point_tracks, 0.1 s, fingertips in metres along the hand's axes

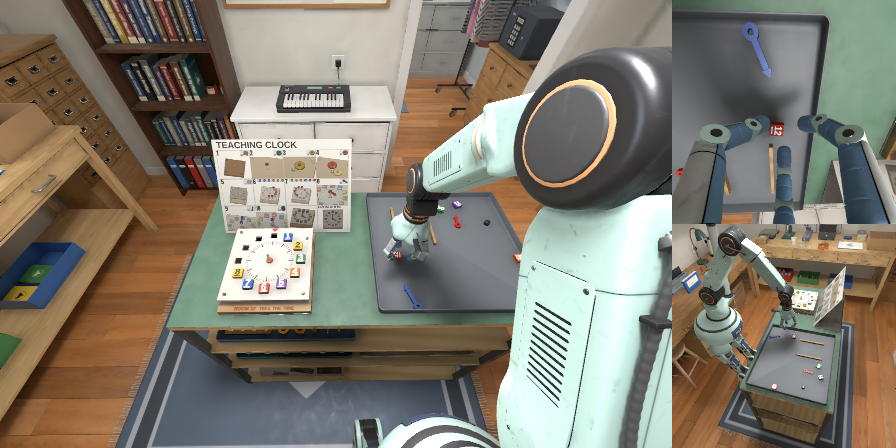R 177 77 717, -4 65 76, -87 -39 29, 38, tips 0 -27 147, 23 13 147, -24 14 146. Base. Head 0 50. Camera 702, 0 -64 -77
0: (411.0, 222.8, 0.626)
1: (409.7, 255.7, 0.709)
2: (389.8, 246.8, 0.726)
3 thumb: (0.000, -0.027, 0.147)
4 index: (0.023, 0.013, 0.147)
5 middle: (-0.024, 0.014, 0.146)
base: (0.000, 0.000, 0.000)
head: (0.000, 0.873)

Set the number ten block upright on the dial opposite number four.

0: (435.7, 220.9, 0.630)
1: (432.0, 254.3, 0.711)
2: (412.2, 244.5, 0.731)
3 thumb: (0.000, -0.028, 0.147)
head: (0.002, 0.873)
